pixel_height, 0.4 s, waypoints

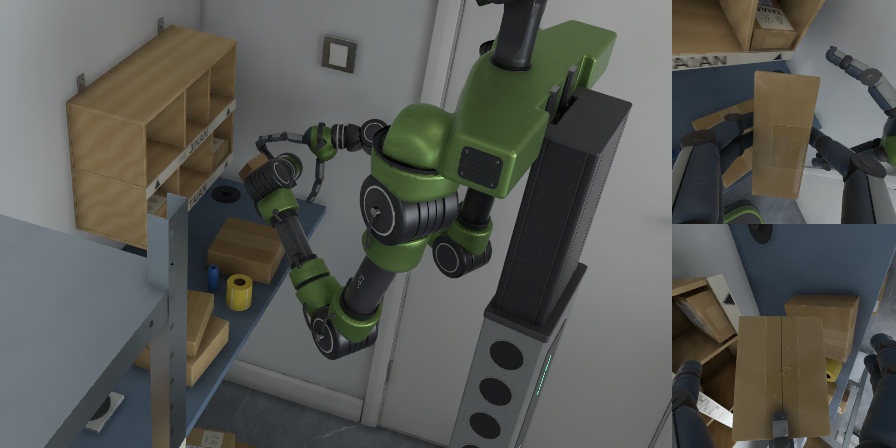R -2 1103 1768, -69 71 -10, 70 63 -32, 126, tips 0 -95 133, 12 93 135, -12 91 136. L -37 1072 1680, -24 65 72, 74 -36 57, 44, tips 0 28 144, 12 -32 147, -12 -32 146. Base. Camera 1320, 6 57 82, 99 -11 0

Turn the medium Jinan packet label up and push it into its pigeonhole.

R293177197522469504500t500495496i500508494m500509494 L268168294486501539485t500474490i500525493m500525493 B500500500
